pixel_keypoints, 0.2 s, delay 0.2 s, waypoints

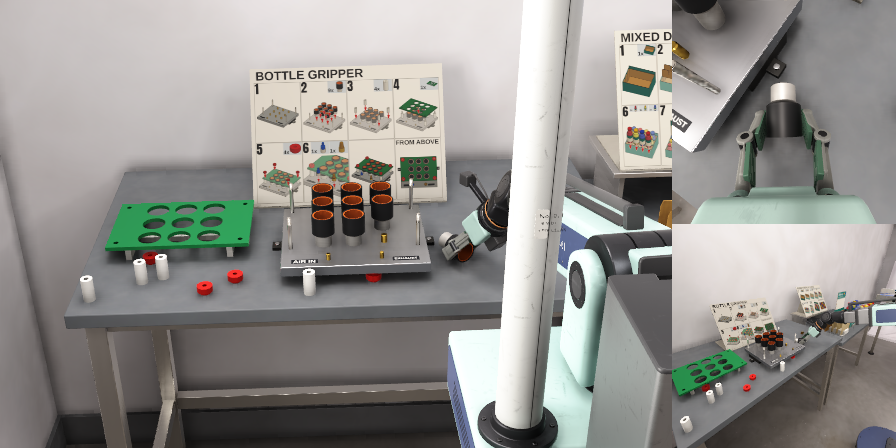R 241 46 1788, -34 43 84, 83 -29 49, 43. Camera 923, -3 -88 -48

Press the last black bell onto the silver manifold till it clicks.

R652489498612535499633523496
